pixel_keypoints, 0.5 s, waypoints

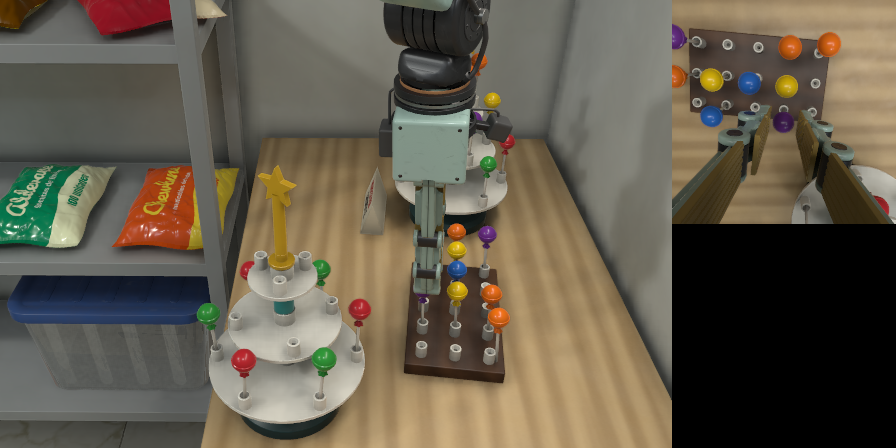R 121 56 905, 5 82 57, -19 57 -80, 32. Base. Camera 704, 0 -82 -58

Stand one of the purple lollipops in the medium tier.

R590466513590561511587598512 B500500500
